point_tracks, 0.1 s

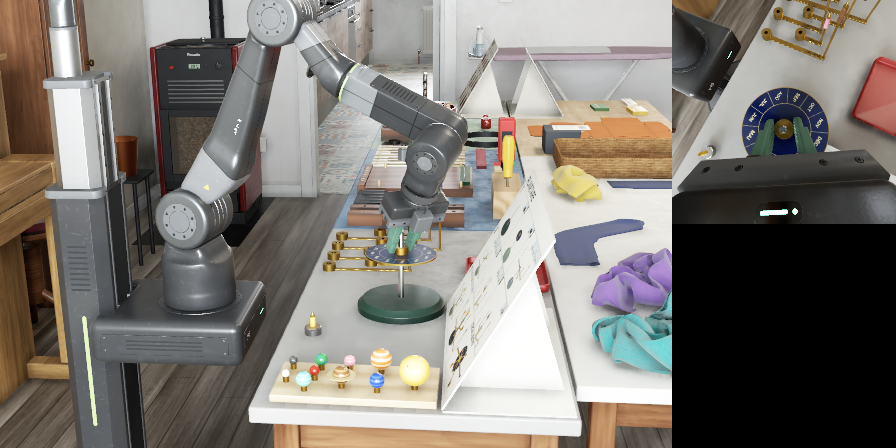R 119 37 1744, -20 70 69, 92 -11 38, 27. Camera 1435, -2 -96 -28
0: (416.6, 196.4, 1.662)
1: (388.4, 244.9, 1.735)
2: (411.3, 241.7, 1.753)

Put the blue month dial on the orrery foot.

0: (416.5, 220.5, 1.674)
1: (391.4, 267.1, 1.750)
2: (408.3, 264.7, 1.763)
